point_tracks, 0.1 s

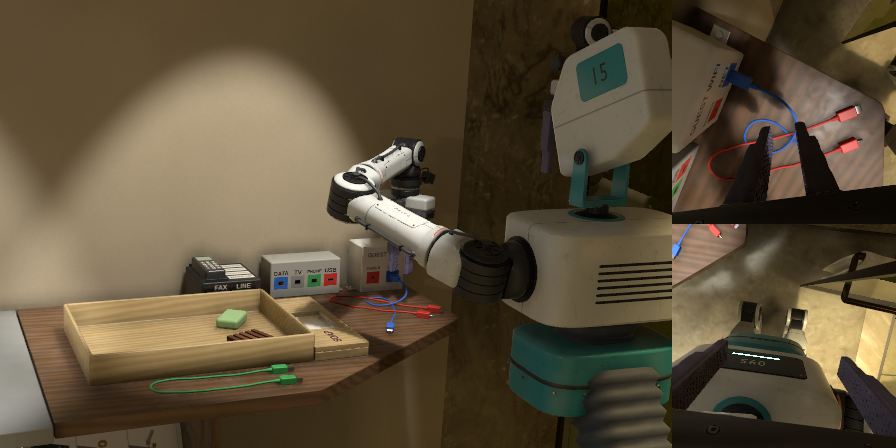R 473 -113 1889, -5 97 22, 94 -3 35, 128. L 144 96 2152, -5 98 22, 85 15 -51, 27. Base. Camera 642, 4 -97 -22
0: (582.7, 104.0, 1.863)
1: (543.9, 165.9, 1.864)
2: (608.2, 165.0, 1.915)
10: (402.7, 213.4, 2.126)
11: (408.7, 267.8, 2.140)
12: (390.2, 264.1, 2.164)
base: (0.000, 0.000, 0.000)

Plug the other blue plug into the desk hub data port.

0: (582.7, 104.2, 1.863)
1: (543.9, 166.1, 1.864)
2: (608.2, 165.0, 1.915)
10: (401.9, 216.3, 2.102)
11: (405.1, 272.0, 2.109)
12: (391.8, 266.9, 2.146)
